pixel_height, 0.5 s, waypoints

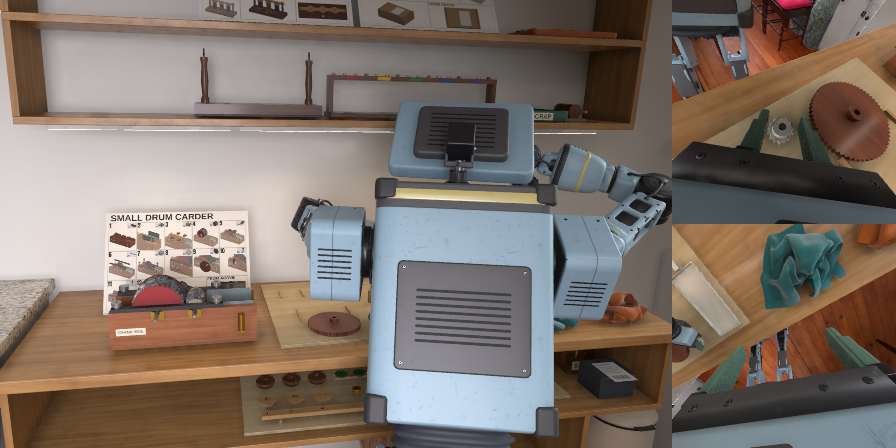R 495 375 1455, 0 100 0, 100 0 -10, 110. L 135 611 1435, -40 64 -66, -86 0 52, 41. Base. Camera 654, 1 24 97, 100 -2 0

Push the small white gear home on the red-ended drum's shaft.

R518234280 L379319038500500500500 B500500500
